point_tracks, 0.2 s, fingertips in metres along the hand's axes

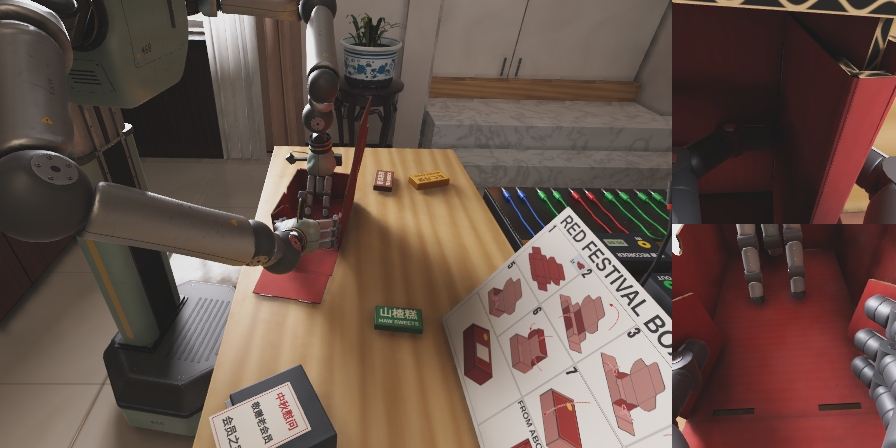R -62 2 919, 16 -21 96, 98 13 -14, 100, tips 0 -62 145, 23 59 147, 0 56 147, -23 56 147. L -30 -84 1105, 6 76 65, 19 -65 74, 5, tips 0 13 127, 23 -103 129, 0 -9 128, -23 -100 131. Base. Camera 586, 3 -81 -58
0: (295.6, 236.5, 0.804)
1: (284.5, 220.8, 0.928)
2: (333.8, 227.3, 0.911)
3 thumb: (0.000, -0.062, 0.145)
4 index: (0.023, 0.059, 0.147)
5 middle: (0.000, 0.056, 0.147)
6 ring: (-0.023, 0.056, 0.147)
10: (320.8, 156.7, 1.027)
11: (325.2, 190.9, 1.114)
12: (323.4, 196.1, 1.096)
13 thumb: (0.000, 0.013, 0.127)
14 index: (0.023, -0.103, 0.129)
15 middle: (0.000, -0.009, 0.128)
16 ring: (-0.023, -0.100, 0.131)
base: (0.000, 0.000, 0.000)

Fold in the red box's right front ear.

0: (296.0, 237.6, 0.802)
1: (284.2, 221.6, 0.927)
2: (334.7, 228.4, 0.910)
3 thumb: (0.000, -0.062, 0.144)
4 index: (0.023, 0.062, 0.146)
5 middle: (0.000, 0.057, 0.147)
10: (320.4, 161.5, 1.031)
11: (325.0, 194.3, 1.120)
12: (323.6, 198.8, 1.106)
13 thumb: (0.000, 0.001, 0.122)
14 index: (0.023, -0.097, 0.133)
15 middle: (0.000, 0.008, 0.119)
16 ring: (-0.023, -0.093, 0.137)
